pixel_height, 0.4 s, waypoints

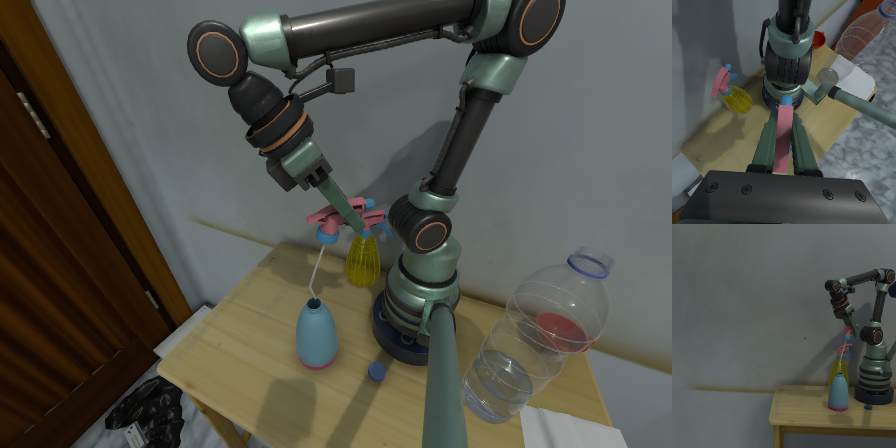R 25 199 301, 54 83 15, 26 0 -97, 17. Camera 524, 0 57 82, 100 0 0

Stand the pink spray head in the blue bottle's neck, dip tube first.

R352221317500500500483
